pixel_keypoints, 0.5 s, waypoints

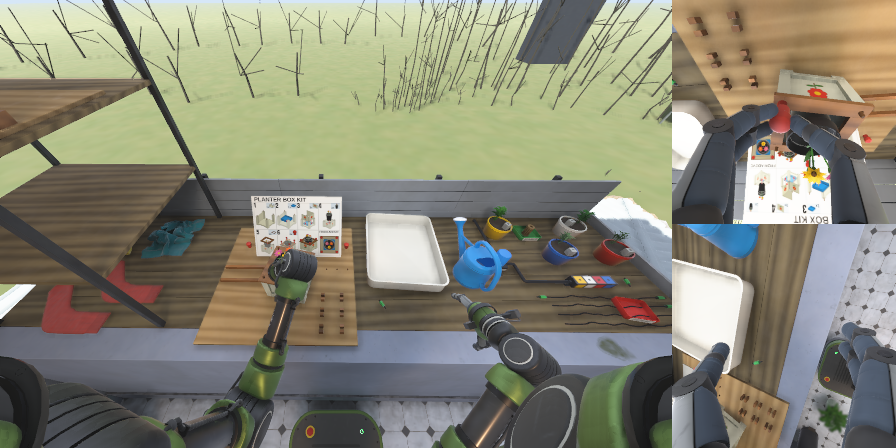R 389 284 663, 18 37 91, 29 86 -41, 124, tips 0 -71 145, 12 70 147, -12 70 147. L -151 204 782, 6 48 87, -98 -14 14, 13, tips 0 14 144, 12 -15 146, -12 -18 146. Base. Head 0 46. Camera 928, 0 -70 -72

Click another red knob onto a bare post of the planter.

R647642500618607497642677502t500500500i500500500m500500500 L414552580423567568428568572t500478489i500519492m500520492 B500500500
